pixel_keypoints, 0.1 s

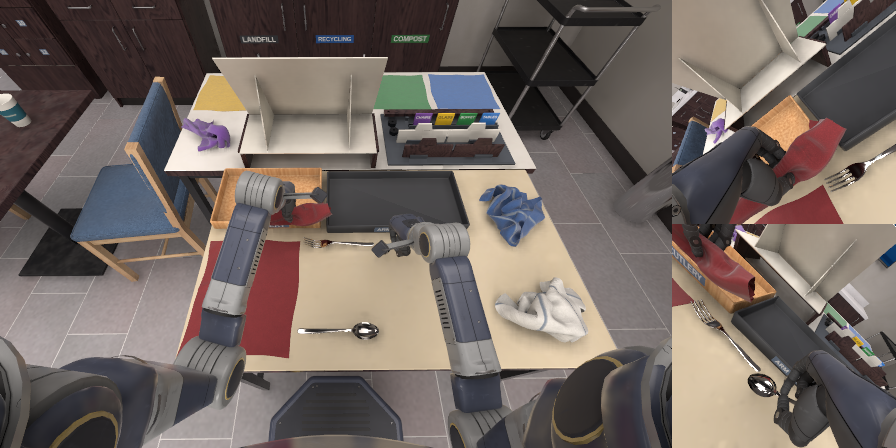R 151 56 736, 0 55 83, -18 -82 55, 0, tips 18 38 107, 19 51 108, 7 45 64, -10 42 57, -22 41 52. L -118 -22 741, 0 60 80, 1 80 -60, 3, tips 16 -39 123, 21 -57 125, 4 -55 124, -13 -53 122, -27 -55 110. Base. Head 0 56. Camera 707, 0 -56 -83

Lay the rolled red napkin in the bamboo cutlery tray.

R567492499t501505498i501498499m500500500r500500500l500500500 L446436499453489502453483496t500488495i499509497m500503499r500501499l500501500 B502507500
